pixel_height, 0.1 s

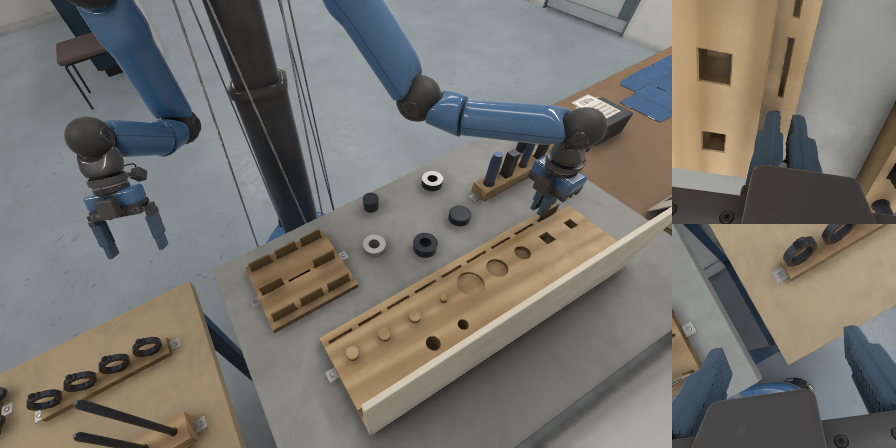R -474 554 405, 7 87 -49, -99 0 -15, 94. L 410 680 537, 0 100 0, -48 1 88, 8. Base. Camera 760, -9 79 61, 99 11 0

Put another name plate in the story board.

R136246205500500500500 L520211086500500500510 B500500500
